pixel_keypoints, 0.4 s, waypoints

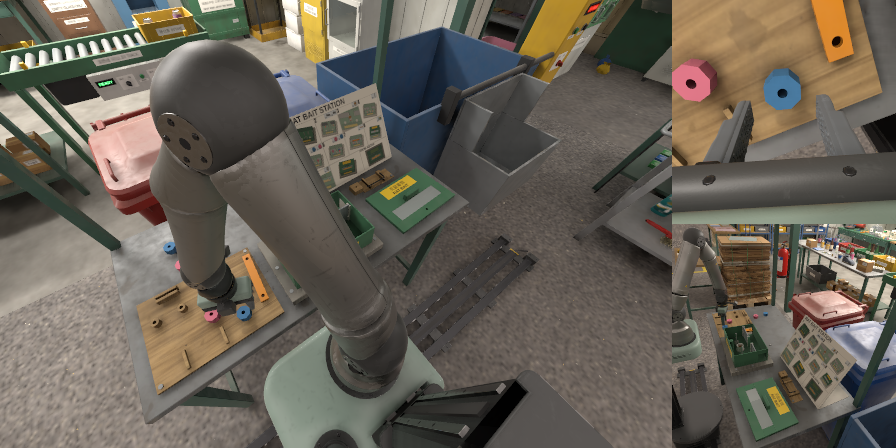R -252 218 659, -1 60 80, 97 -20 15, 52. Base. Camera 722, 0 -59 -80

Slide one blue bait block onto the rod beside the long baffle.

R392608563394636556421626554 B500500500
